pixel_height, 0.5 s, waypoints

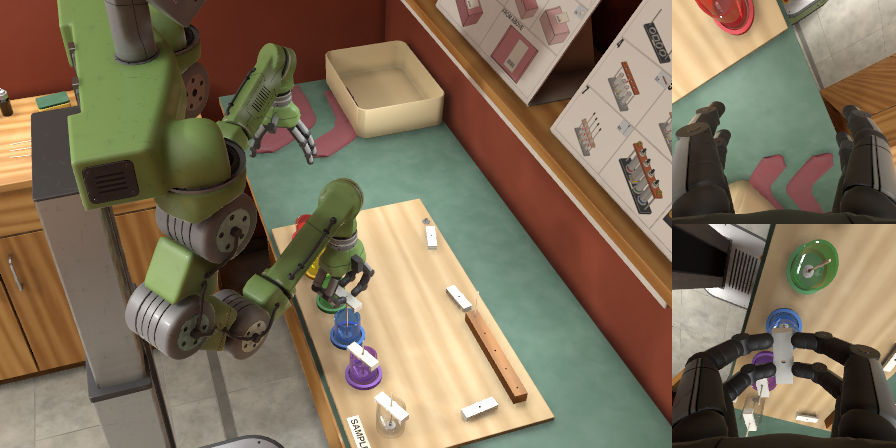R -4 1169 1139, 0 100 0, 76 0 65, 16, tips 19 -17 130, 18 15 130, -18 15 130, -18 -17 131. L -151 1139 1611, 0 100 0, -97 0 22, 126, tips 18 74 147, 18 -74 146, -18 -74 147, -18 74 147. Base. Camera 1301, -1 65 76, 100 2 0

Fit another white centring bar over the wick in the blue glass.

R343308091501498501486t500504498i500492496m500492496r500511495 L282151162500500500500t500500500i500500500m500500500r500500500 B500500500
